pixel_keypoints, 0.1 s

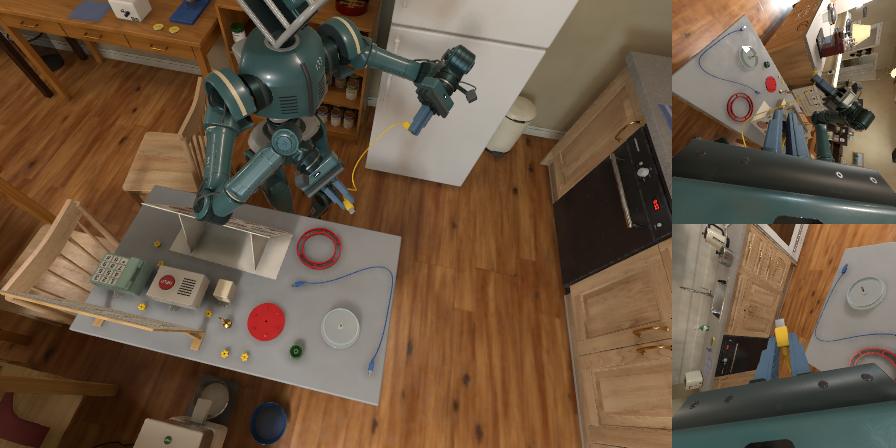R 25 -57 826, 65 65 38, -76 58 30, 15. L 213 -256 892, -54 83 11, -62 -31 -72, 7. Base. Camera 1151, 4 -48 -88

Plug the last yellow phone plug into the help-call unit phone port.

R477414500512462503506469498 L603299500576355503579360497 B497494487
